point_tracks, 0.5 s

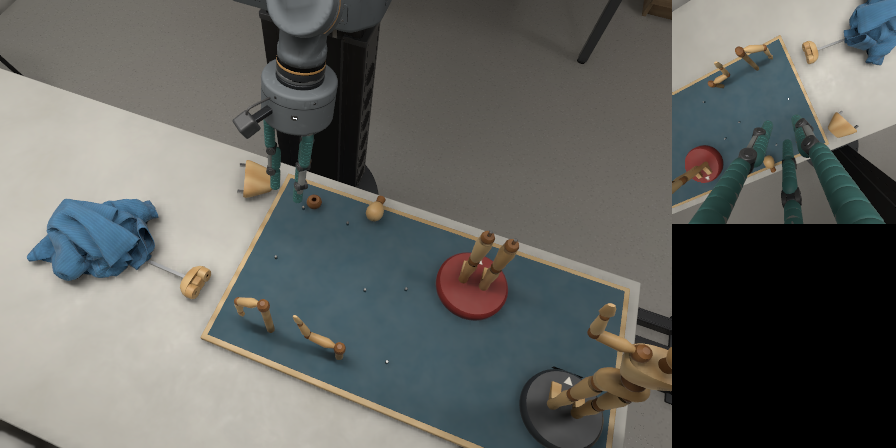R -71 -65 807, -12 64 75, -99 -13 -5, 35. Base. Camera 891, 1 -49 -87
0: (295.3, 122.5, 0.716)
1: (307.8, 184.5, 0.808)
2: (273.2, 179.9, 0.805)
base: (0.000, 0.000, 0.000)

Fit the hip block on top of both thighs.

0: (234.1, 155.6, 0.734)
1: (244.2, 213.9, 0.824)
2: (229.5, 193.9, 0.842)
